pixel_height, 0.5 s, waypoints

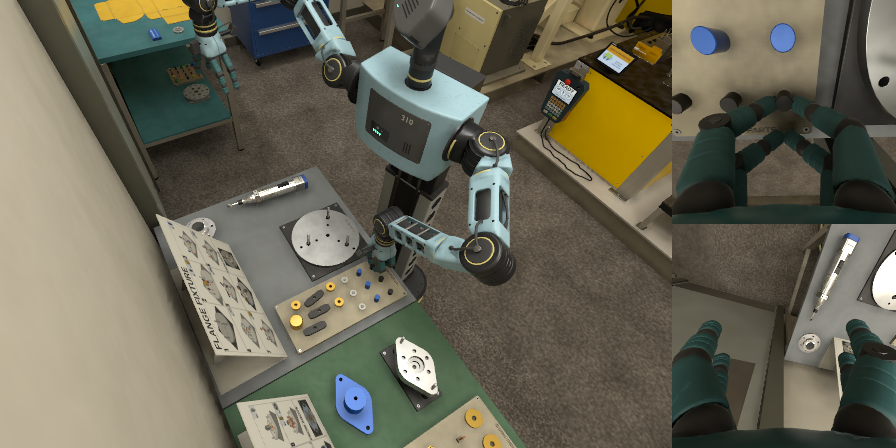R -310 683 1009, 0 100 0, 72 0 -69, 112, tips 19 -66 131, 19 66 131, -19 66 131, -19 -66 131. L 187 1064 628, 0 100 0, -47 0 88, 11, tips 19 13 131, 19 -14 131, -19 -7 128, -19 7 128. Base. Camera 1079, 4 81 59, 100 -5 0

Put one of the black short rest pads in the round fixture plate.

R216076396500500500500 L377250075500500500489t500492497i500513495m500505498r500494498 B500500500
